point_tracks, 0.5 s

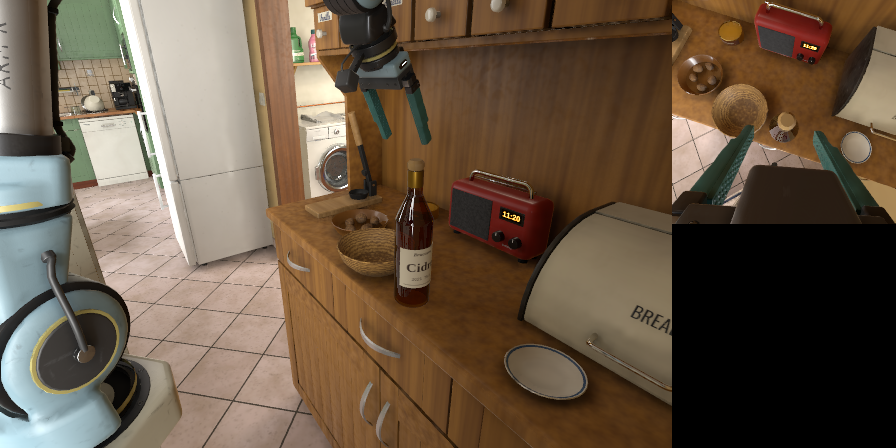R 118 -156 658, 39 66 64, 68 26 -68, 73. Camera 476, -5 -92 -40
0: (381.7, 68.6, 0.581)
1: (382.7, 130.1, 0.690)
2: (426.3, 135.4, 0.626)

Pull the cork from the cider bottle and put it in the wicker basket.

0: (393.2, 100.9, 0.612)
1: (395.8, 155.1, 0.716)
2: (431.3, 161.3, 0.663)
